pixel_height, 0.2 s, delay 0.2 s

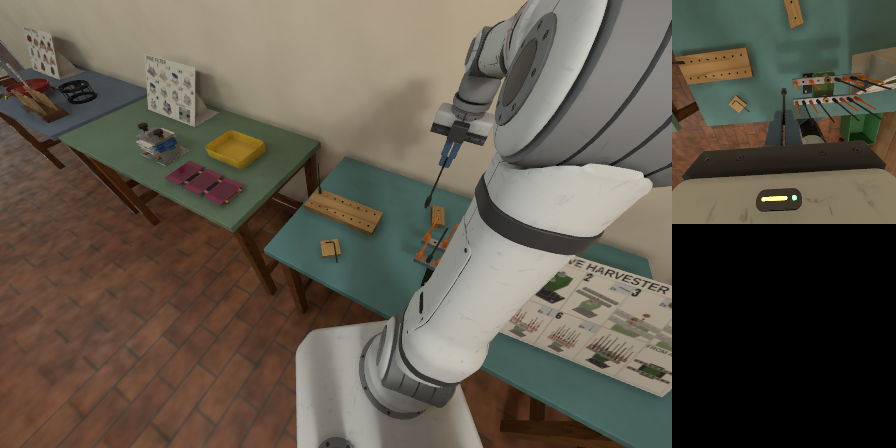R 267 371 488, 0 100 1, 87 1 -49, 3. Base. Camera 808, 0 79 62, 100 0 0

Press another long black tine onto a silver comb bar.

R467182398499501499497 B500500500
